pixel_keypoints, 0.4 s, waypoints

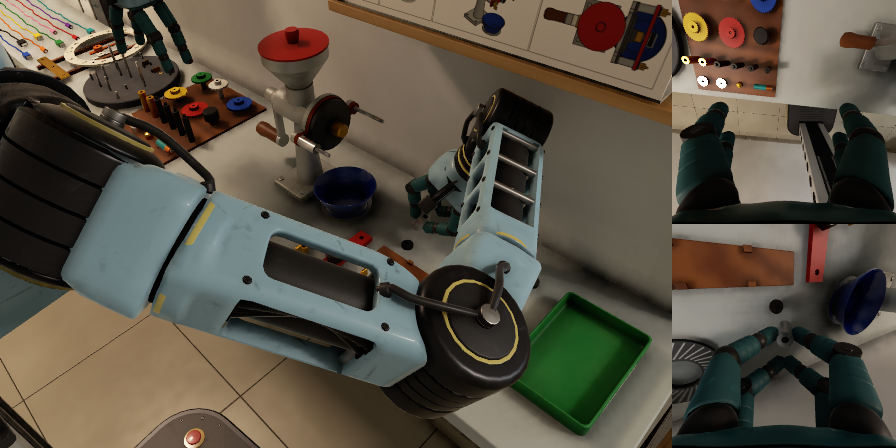R 143 -16 788, -25 42 87, -65 -74 18, 11, tips 19 -13 131, 19 15 130, -19 6 130, -19 -6 130. L -302 -286 877, 8 72 69, 76 40 -51, 112, tips 19 66 131, 19 -66 131, -19 -66 131, -19 66 131. Base. Camera 595, -8 -72 -69

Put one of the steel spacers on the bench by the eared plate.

R617417499607513479596502484t500507497i500489496m500491496r500509495 L292135500341255500295228500 B500500500
